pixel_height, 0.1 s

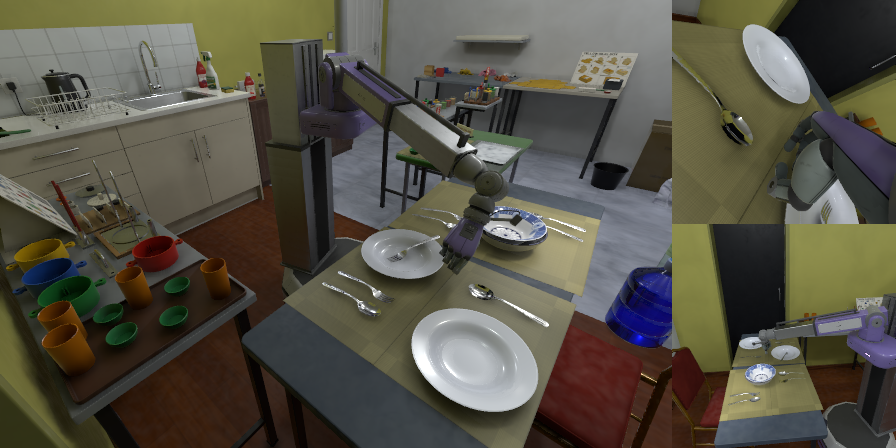R 303 573 678, -12 98 15, -57 5 -82, 5, tips 18 30 104, 18 65 105, 7 36 87, -8 31 78, -18 32 70. Base. Camera 609, -1 53 85, 100 3 0

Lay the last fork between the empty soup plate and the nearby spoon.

R449262041498480496500t500500500i500500500m500500500r500500500l500500500 B500500500
